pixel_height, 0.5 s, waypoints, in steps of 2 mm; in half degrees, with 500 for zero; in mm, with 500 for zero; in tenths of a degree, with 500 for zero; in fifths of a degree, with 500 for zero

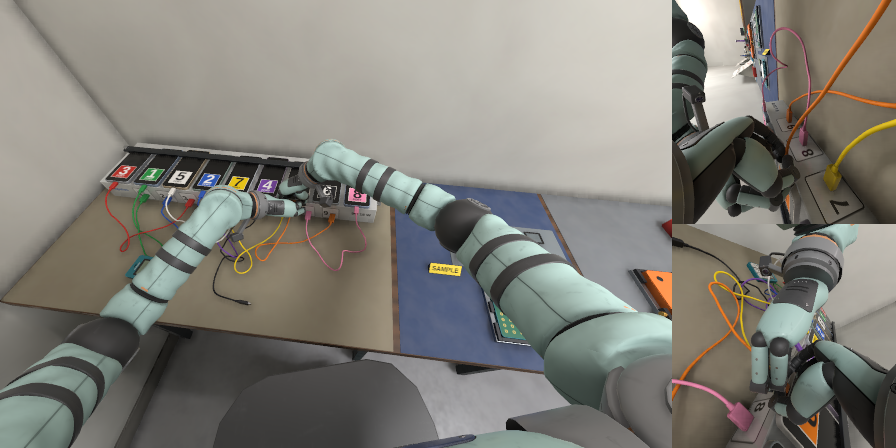R -104 508 428, -2 99 12, -99 -3 10, 2, tips 15 29 90, 15 49 92, 5 38 53. L -105 505 418, 11 69 72, -99 4 11, 0, tips 17 -32 89, 16 -47 89, 5 -37 57. Base. Head -9 46. Camera 1332, 2 81 58, 100 -2 0

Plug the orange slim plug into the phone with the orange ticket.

R293204411500500500498t502513493i503487491m500500500 L292205413499500499501t500488493i502512495m500500496 B501500500
